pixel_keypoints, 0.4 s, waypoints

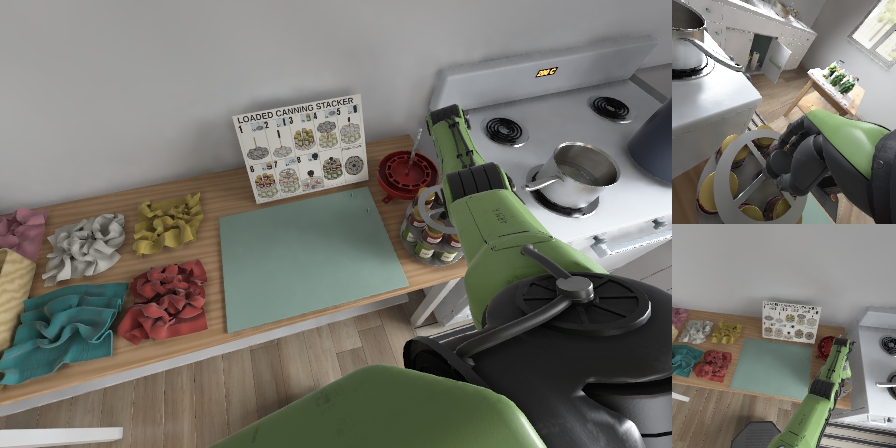R 321 -74 837, -1 46 89, 62 70 -35, 30, tips 6 24 123, 27 68 125, 6 69 125, -10 42 56. Base. Head -25 57. Camera 886, 0 -54 -84

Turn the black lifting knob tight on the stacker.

R634416500612451497621464504t523538484i495483494m499481492r500500500 B500500500 E503497
